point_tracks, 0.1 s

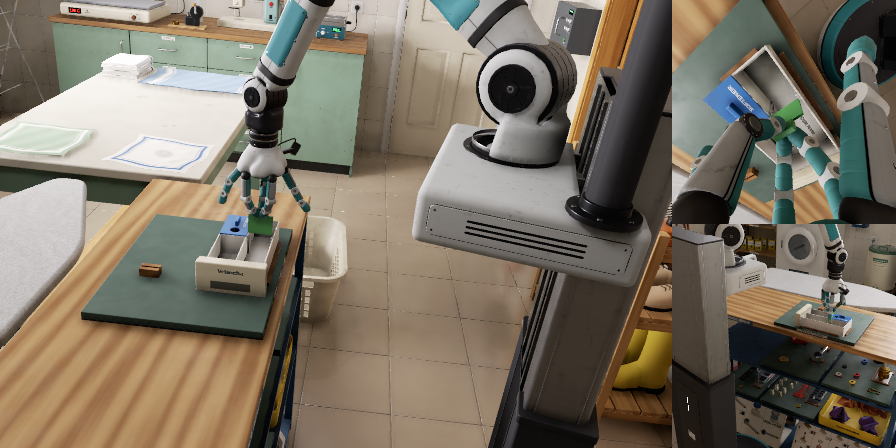R -162 -32 1294, -9 89 45, -7 44 -89, 6, tips 0 -10 147, 95 -31 143, 7 9 147, -7 9 147, -90 -29 144. Camera 1582, 9 -89 -45
0: (261.8, 155.8, 1.240)
1: (260.9, 205.7, 1.306)
2: (258.7, 210.7, 1.282)
3: (0.000, -0.010, 0.147)
4: (0.095, -0.031, 0.143)
5: (0.007, 0.009, 0.147)
6: (-0.007, 0.009, 0.147)
7: (-0.090, -0.029, 0.144)

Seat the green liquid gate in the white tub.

0: (261.2, 158.4, 1.244)
1: (260.4, 208.8, 1.306)
2: (258.6, 212.7, 1.288)
3: (0.000, -0.001, 0.142)
4: (0.101, -0.033, 0.140)
5: (0.001, 0.002, 0.142)
6: (-0.003, 0.004, 0.143)
7: (-0.090, -0.029, 0.145)
